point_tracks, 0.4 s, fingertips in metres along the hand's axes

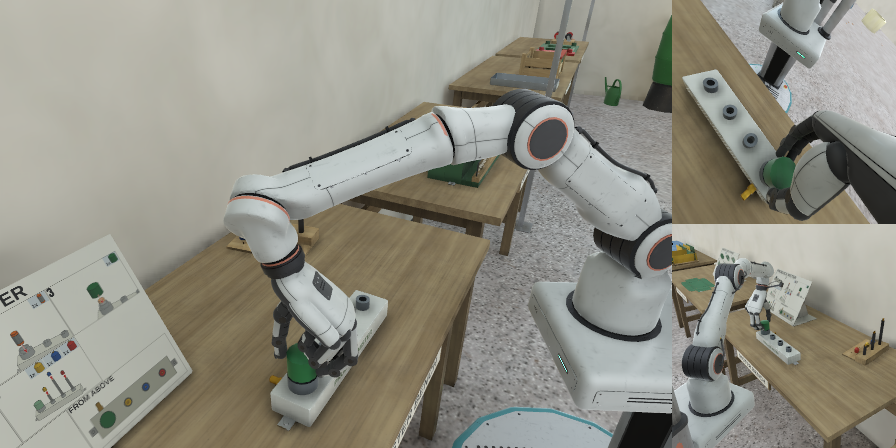R -53 224 823, -29 82 49, 95 32 3, 52, tips 19 27 177, 33 99 178, 9 101 177, -15 61 80, -31 60 73. Base. Camera 697, 1 -88 -48
0: (323.9, 302.3, 0.764)
1: (283.8, 347.9, 0.822)
2: (324.1, 361.3, 0.824)
3 thumb: (0.019, 0.027, 0.177)
4 index: (0.033, 0.099, 0.178)
5 middle: (0.009, 0.101, 0.177)
6 ring: (-0.015, 0.061, 0.080)
7 little: (-0.031, 0.060, 0.073)
base: (0.000, 0.000, 0.000)

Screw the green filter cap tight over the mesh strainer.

0: (321.5, 293.1, 0.783)
1: (279.7, 356.2, 0.799)
2: (326.2, 351.3, 0.847)
3 thumb: (0.021, 0.017, 0.176)
4 index: (0.033, 0.112, 0.177)
5 middle: (0.009, 0.112, 0.178)
6 ring: (-0.015, 0.061, 0.085)
7 little: (-0.031, 0.060, 0.077)
